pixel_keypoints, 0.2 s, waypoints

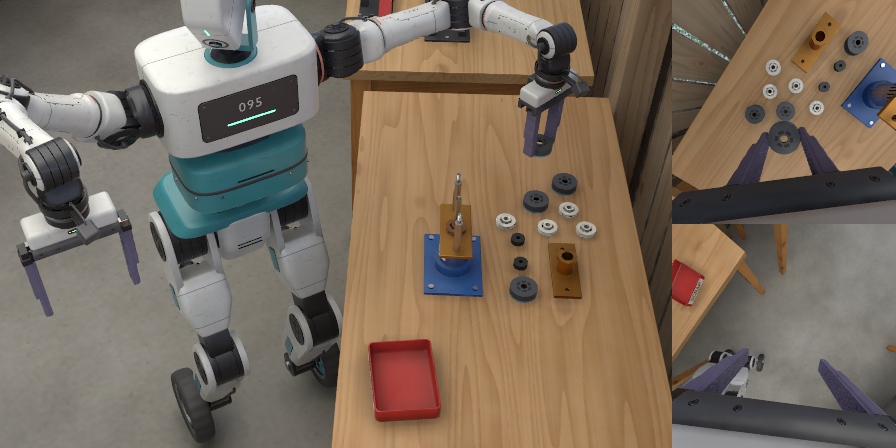R -380 102 1484, 2 71 70, -89 33 -31, 128. L 434 -172 2041, 2 71 70, -76 47 -45, 55. Camera 2301, -2 -71 -70

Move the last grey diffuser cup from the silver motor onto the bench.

R239516500301572500209622500 L719310521702386521721368519
